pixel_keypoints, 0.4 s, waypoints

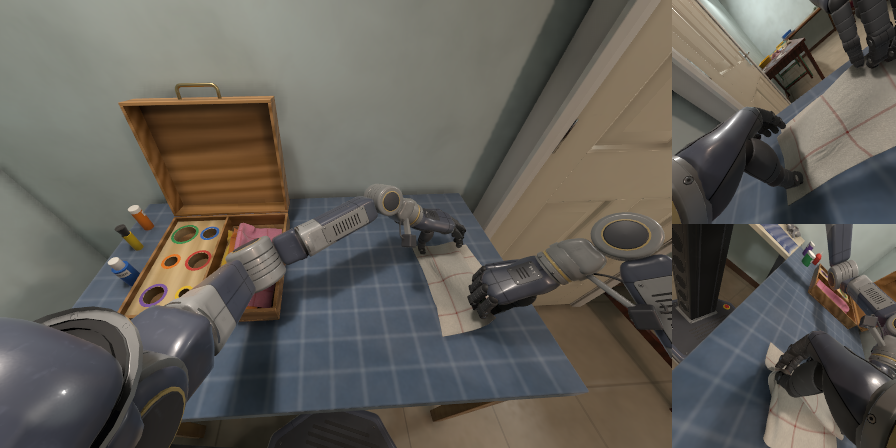R 309 177 483, 0 69 72, -100 2 -2, 0, tips 16 43 123, 22 56 125, 4 54 124, -13 51 122, -28 53 109. L 278 61 641, 32 65 69, -95 25 20, 76, tips 16 -4 125, 21 -96 126, 4 -96 125, -13 -96 122, -27 -93 108. Base. Head 14 46. Camera 533, 0 -70 -72

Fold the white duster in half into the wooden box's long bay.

R682582501t500507497i499492497m500499499r500500500l500500500 L593492508573542509616528506t500522495i500500500m501500500r500501500l499497498 B500500500
